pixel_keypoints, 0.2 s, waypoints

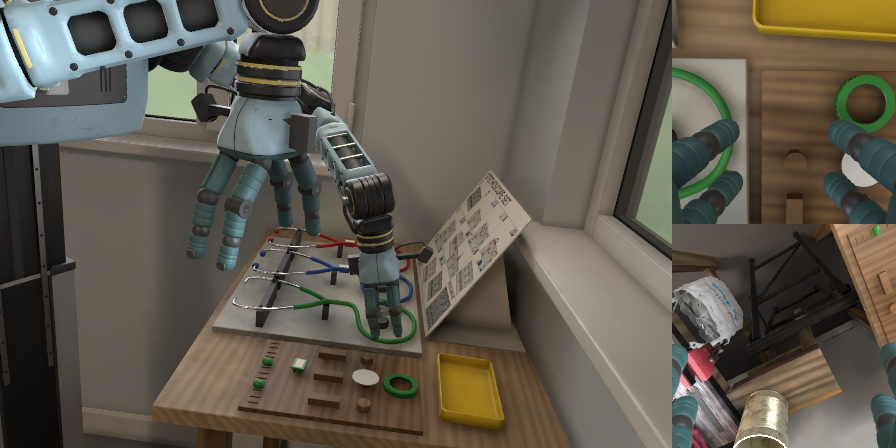R -75 9 552, -9 95 31, 54 -21 81, 112, tips 19 -66 131, 19 66 131, -19 66 131, -19 -66 131. L 86 164 957, 15 95 29, -9 30 -95, 52, tips 19 34 131, 19 -35 131, -19 -35 131, -19 34 131. Base. Camera 522, 9 -95 -31

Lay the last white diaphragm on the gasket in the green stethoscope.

R430330500 L544584448545702453545670450t500497500i500503500m500504500r500497500 B500500500
